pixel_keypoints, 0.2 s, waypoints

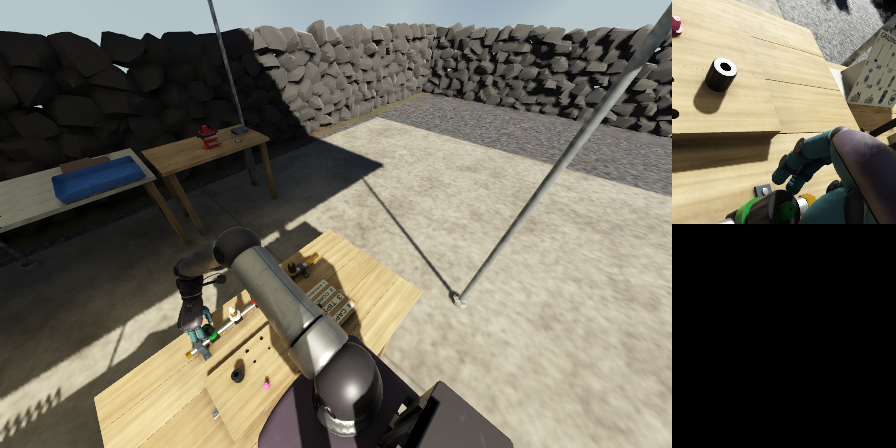R -459 372 796, 1 73 68, 9 68 -73, 43, tips 15 18 124, 24 76 125, 7 76 125, -10 40 66, -21 40 59. Base. Camera 886, 0 -74 -68

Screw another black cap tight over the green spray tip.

R355631501368642498373667502t500500500i500500500m500500500r500500500l500500500 B500500500
